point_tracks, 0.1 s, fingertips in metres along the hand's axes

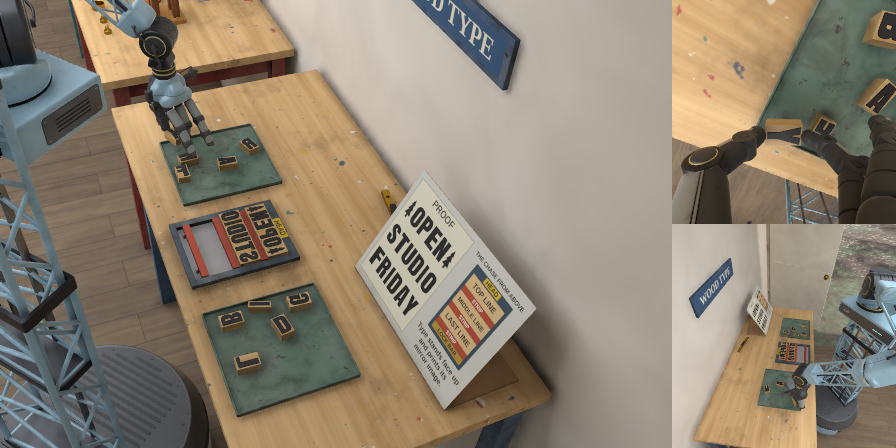R -442 -256 1933, -3 72 69, 74 48 -47, 47, tips 0 -36 176, 30 112 166, 0 34 178, -30 112 167. Base. Camera 2139, 5 -71 -71
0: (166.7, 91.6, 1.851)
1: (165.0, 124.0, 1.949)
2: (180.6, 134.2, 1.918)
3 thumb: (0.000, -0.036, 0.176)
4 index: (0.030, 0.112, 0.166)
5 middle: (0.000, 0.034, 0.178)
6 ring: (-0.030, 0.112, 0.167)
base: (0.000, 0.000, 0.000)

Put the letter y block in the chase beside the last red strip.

0: (168.7, 95.2, 1.818)
1: (167.9, 129.6, 1.911)
2: (182.0, 136.6, 1.891)
3 thumb: (0.000, -0.033, 0.175)
4 index: (0.030, 0.111, 0.167)
5 middle: (0.000, 0.030, 0.177)
6 ring: (-0.030, 0.111, 0.167)
